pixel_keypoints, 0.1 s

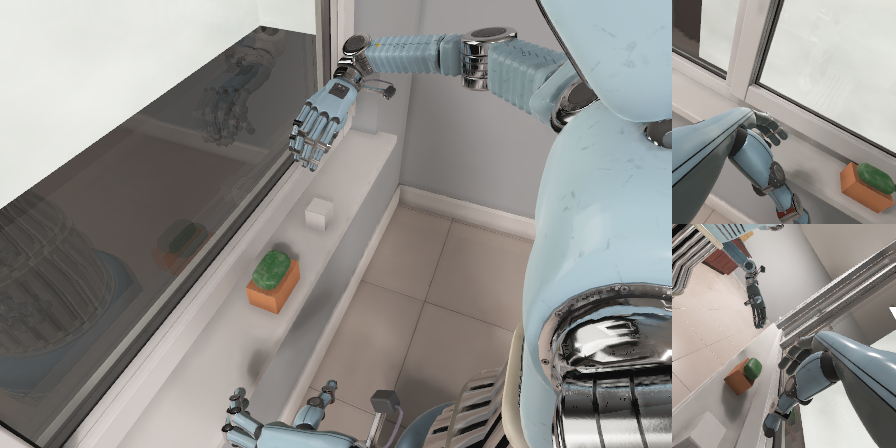R -37 -146 905, -33 77 54, -29 46 -84, 83, tips 16 39 127, 25 139 127, 6 139 127, -11 140 122, -28 143 106. L -73 246 619, 4 -26 97, 98 -17 -8, 108, tips 16 -23 126, 25 -155 127, 7 -155 127, -11 -156 122, -28 -156 103. Camera 740, -1 -70 -71

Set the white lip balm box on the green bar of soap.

R501330518489396513474418520t500500500i500500500m500500500r500500500 L435856526492753522408771521
